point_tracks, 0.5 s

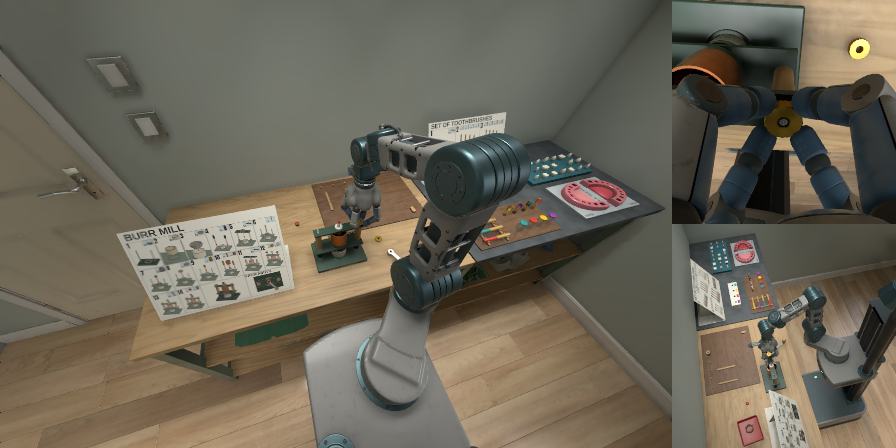R 79 -13 750, 0 65 76, 90 34 -28, 23, tips 0 -21 158, 21 0 157, 0 20 156, -22 0 159. Base. Head -15 50. Camera 1561, 0 -64 -76
0: (362.1, 192.3, 0.659)
1: (352.9, 217.1, 0.757)
2: (364.7, 221.3, 0.744)
3: (0.000, -0.021, 0.158)
4: (0.021, 0.000, 0.157)
5: (0.000, 0.020, 0.156)
6: (-0.022, 0.000, 0.159)
base: (0.000, 0.000, 0.000)
head: (-0.264, 0.871)

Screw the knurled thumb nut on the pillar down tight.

0: (362.0, 191.9, 0.659)
1: (355.5, 216.7, 0.757)
2: (361.8, 221.0, 0.745)
3: (0.000, -0.009, 0.152)
4: (0.006, 0.000, 0.150)
5: (0.000, 0.005, 0.149)
6: (-0.004, 0.000, 0.150)
base: (0.000, 0.000, -0.001)
